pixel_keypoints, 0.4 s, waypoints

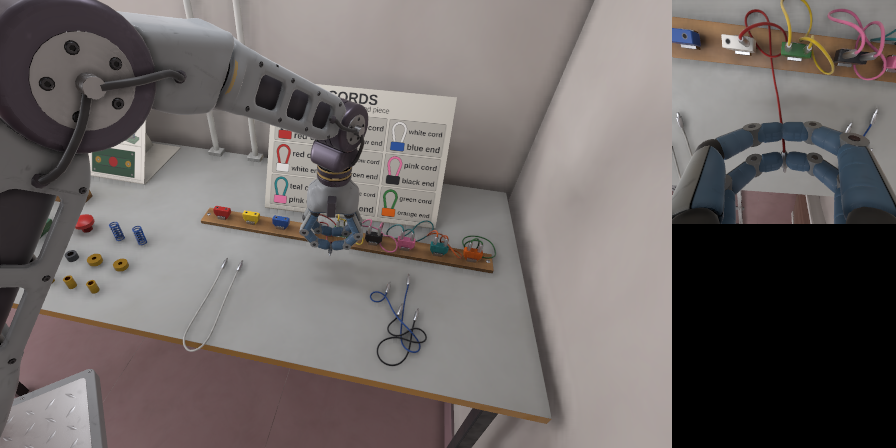R -9 36 756, -4 78 63, 100 7 -3, 0, tips 18 -6 127, 18 5 127, -18 9 130, -18 -9 131. Camera 622, 3 -74 -67

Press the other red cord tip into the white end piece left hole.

R497440484489516486502518485t500499500i500499499m500492495r500509495
